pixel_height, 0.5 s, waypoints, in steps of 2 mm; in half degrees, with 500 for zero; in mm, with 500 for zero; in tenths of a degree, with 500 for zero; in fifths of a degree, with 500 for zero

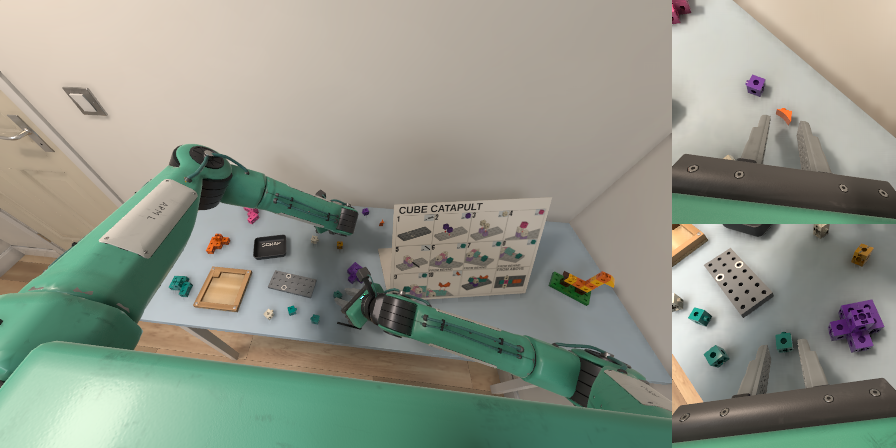R 22 668 285, -52 70 49, 69 1 72, 32. L -52 667 575, -36 70 62, 86 0 50, 32. Base. Head 6 50. Camera 1490, 0 77 64, 100 0 0

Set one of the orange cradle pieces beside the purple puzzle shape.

R343296410 L319220399501497499500 B500500500
